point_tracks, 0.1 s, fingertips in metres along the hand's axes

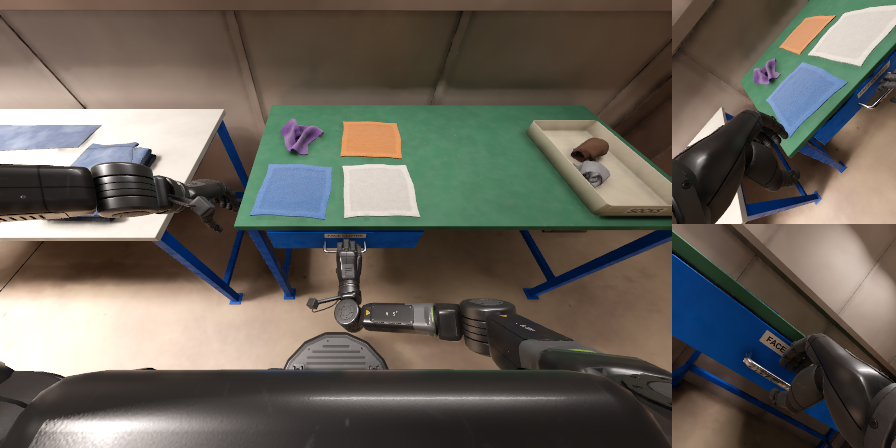R 22 98 754, 0 -19 98, 0 -98 -19, 37, tips 15 21 124, 21 73 125, 4 73 125, -13 74 122, -28 76 109. L -271 -17 549, 0 57 82, -26 79 -55, 50, tips 15 -14 124, 21 -79 125, 4 -79 125, -13 -80 122, -28 -82 109. Base. Head 0 54. Camera 1414, 0 -57 -82
0: (342.7, 265.9, 0.636)
1: (341.4, 260.3, 0.760)
2: (341.4, 244.0, 0.748)
3 thumb: (0.015, 0.021, 0.124)
4 index: (0.021, 0.073, 0.125)
5 middle: (0.004, 0.073, 0.125)
6 ring: (-0.013, 0.074, 0.122)
7 little: (-0.028, 0.076, 0.109)
10: (200.7, 180.4, 0.451)
11: (216.8, 227.5, 0.530)
12: (232.0, 205.2, 0.569)
13 thumb: (0.015, -0.014, 0.124)
14 index: (0.021, -0.079, 0.125)
15 middle: (0.004, -0.079, 0.125)
16 ring: (-0.013, -0.080, 0.122)
17 little: (-0.028, -0.082, 0.109)
base: (0.000, 0.000, 0.000)
head: (0.000, 0.948)

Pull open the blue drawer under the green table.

0: (342.7, 264.9, 0.643)
1: (341.4, 259.5, 0.766)
2: (341.4, 243.4, 0.755)
3 thumb: (0.015, 0.020, 0.124)
5 middle: (0.004, 0.074, 0.125)
6 ring: (-0.013, 0.075, 0.122)
7 little: (-0.028, 0.077, 0.109)
14 index: (0.021, -0.080, 0.125)
17 little: (-0.027, -0.082, 0.109)
